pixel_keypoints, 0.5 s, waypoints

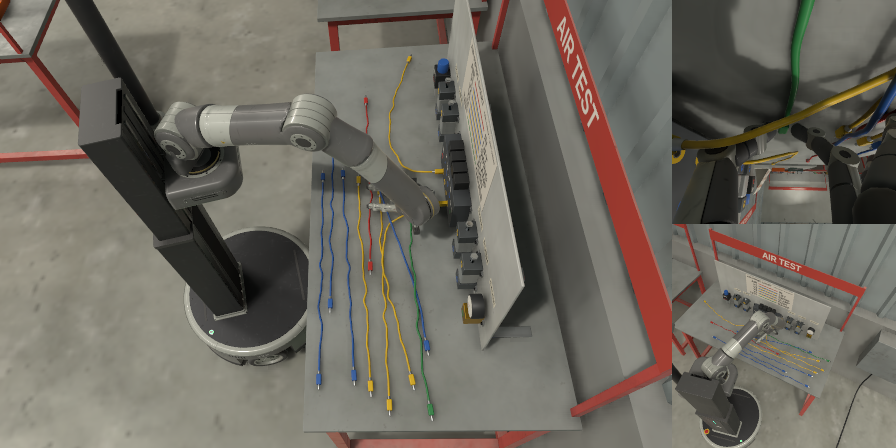R 235 -93 1583, 6 -16 98, -100 4 6, 19, tips 0 -22 176, 30 126 156, 0 20 178, -30 125 157. Base. Camera 1368, -8 -49 -87

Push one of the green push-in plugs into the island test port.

R575462502575456502569456501t500504500i500499501m500494499r500500500 B500500500
